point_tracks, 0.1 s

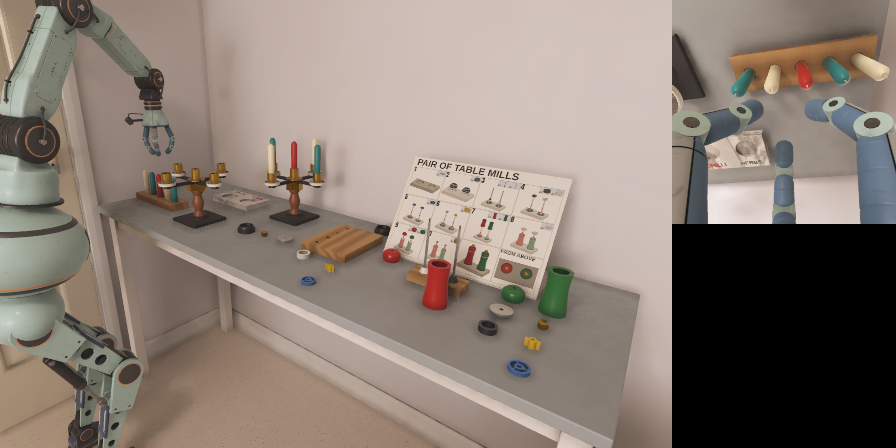R -656 -271 1513, 0 95 33, -23 -32 92, 42, tips 0 -29 146, 25 15 147, -25 15 147. Base. Camera 475, 3 -94 -33
0: (153.7, 116.8, 1.473)
1: (157.1, 151.4, 1.484)
2: (159.8, 148.9, 1.541)
3: (0.000, -0.029, 0.146)
4: (0.025, 0.015, 0.147)
5: (-0.025, 0.015, 0.147)
base: (0.000, 0.000, 0.000)

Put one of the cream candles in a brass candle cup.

0: (146.8, 122.2, 1.517)
1: (147.6, 155.9, 1.528)
2: (154.5, 153.0, 1.586)
